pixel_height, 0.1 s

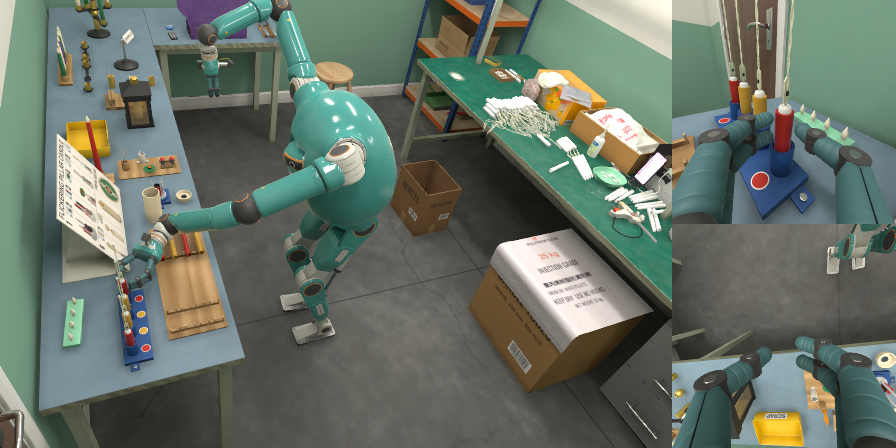R -344 975 1748, 4 99 14, 27 12 -96, 26, tips 0 -22 145, 12 21 146, -12 21 146. L -452 1171 934, -30 11 -95, -96 -1 30, 23, tips 0 20 146, 12 -19 147, -12 -20 147. Base. Camera 1260, 10 67 73, 99 -14 0

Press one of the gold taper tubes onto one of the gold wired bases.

R212090285500500500501t500500500i500500500m500500500 L132271095500502500499t500500500i500500500m500500500 B500500500
